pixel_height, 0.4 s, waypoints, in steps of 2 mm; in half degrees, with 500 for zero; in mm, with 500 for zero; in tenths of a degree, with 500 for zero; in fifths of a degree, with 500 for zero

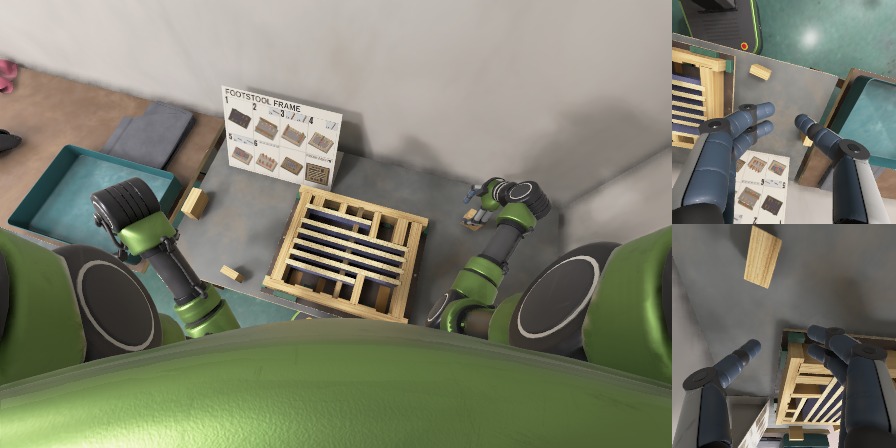R 418 841 372, -19 98 2, -8 0 -100, 51, tips 0 -35 145, 12 33 147, -12 34 147. L -419 664 216, 0 100 0, -99 0 15, 22, tips 0 21 146, 12 -18 146, -12 -19 147. Base. Head 0 69. Camera 1778, 0 93 36, 100 0 0

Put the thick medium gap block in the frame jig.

R485210452502551505501m500501500 L161239557500500500499t500500500i500500500m500500500 B500500500
